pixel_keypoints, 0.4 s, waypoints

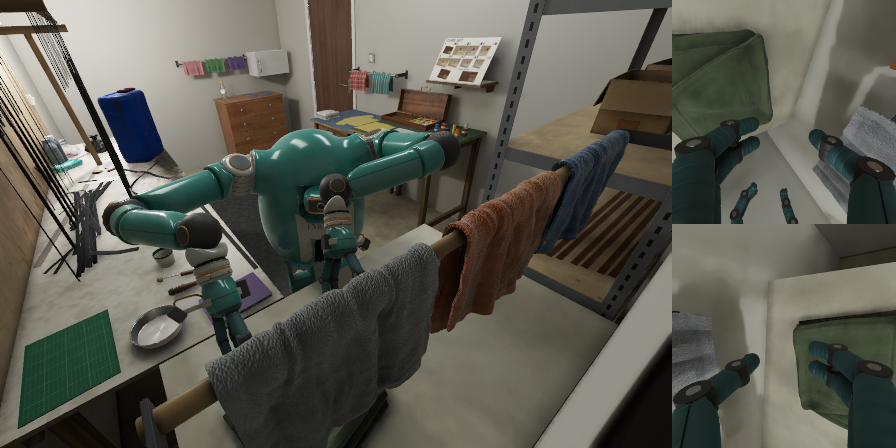R -153 233 503, 36 93 -9, -51 27 81, 52, tips 0 -35 145, 12 34 146, -12 34 146. L 17 153 610, 8 97 -22, 55 -23 -80, 52, tips 0 35 145, 12 -34 146, -12 -34 147. Base. Camera 1554, -5 -84 -54

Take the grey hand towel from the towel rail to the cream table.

R352505344379604254382625298t500500500i500500500m500500500 L503433383521502308507532341t500500500i500501500m500500500
